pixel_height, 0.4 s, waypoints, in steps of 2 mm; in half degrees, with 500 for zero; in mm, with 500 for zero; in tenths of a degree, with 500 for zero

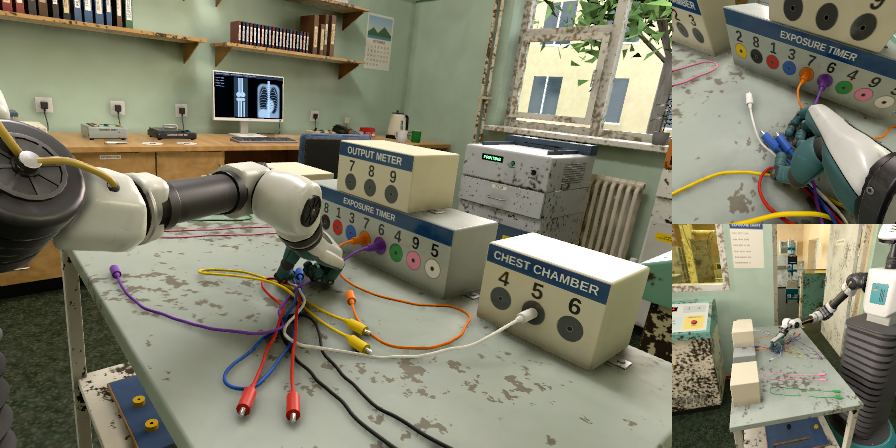R -40 310 732, -30 90 33, 74 0 67, 16, tips 18 25 106, 17 68 108, 6 43 74, -10 40 66, -22 39 59. Base. Camera 1109, 2 27 96, 100 -8 0

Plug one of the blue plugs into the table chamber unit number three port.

R297280397500500500494t500502501i500493500m500500499r500500500l500500500 B500500500
